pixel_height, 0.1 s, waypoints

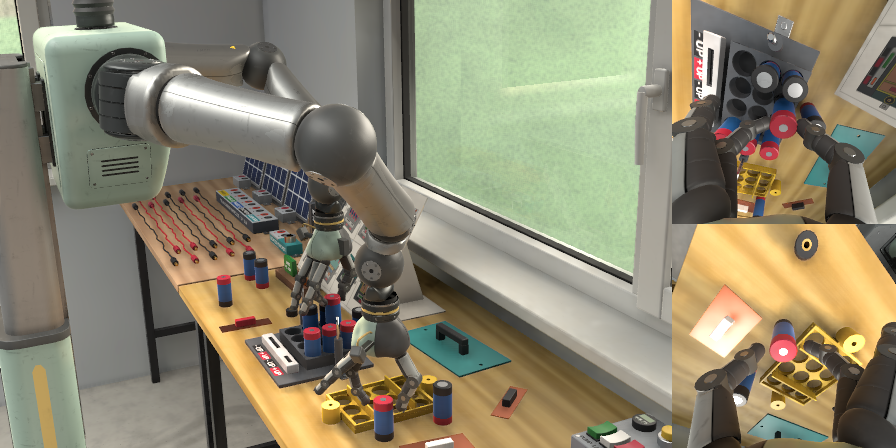R 47 683 1243, 0 100 0, -92 0 40, 45, tips 0 -32 145, 23 102 129, 0 31 147, -23 103 129. L -34 648 1607, 0 100 0, 79 0 61, 26, tips 0 22 145, 23 -78 145, 0 -22 146, -23 -89 140. Base. Camera 754, -1 29 96, 100 4 0

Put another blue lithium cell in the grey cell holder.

R382397072500499500501t500500500i500500500m500500500r500499500 L332302092500501499486t500490497i500500500m500517494r500500500 B500500500
